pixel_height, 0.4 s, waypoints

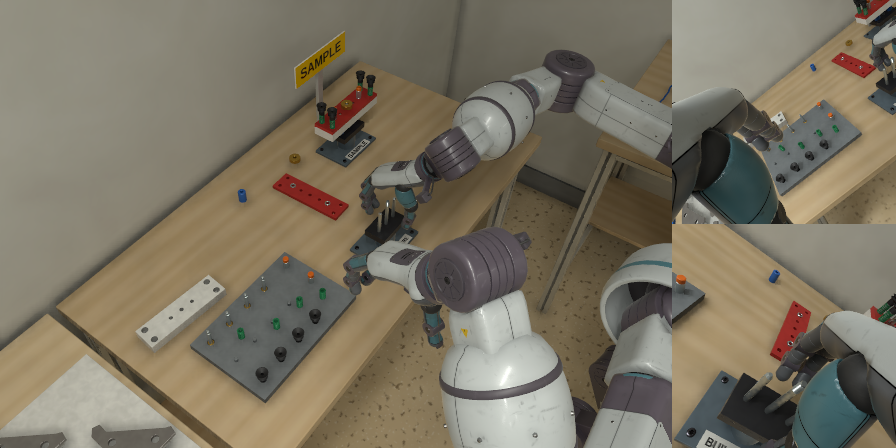R 117 1031 944, 0 100 0, -81 0 59, 68, tips 22 14 153, 34 102 154, 9 102 154. L 91 780 524, 0 100 0, 71 0 -71, 119, tips 21 14 152, 30 -130 154, 6 -130 154. Camera 1123, 0 75 66, 100 0 0

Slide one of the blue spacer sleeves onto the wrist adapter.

R424174089500500500501t500500500i500501500m500500500 L397306344500500500500
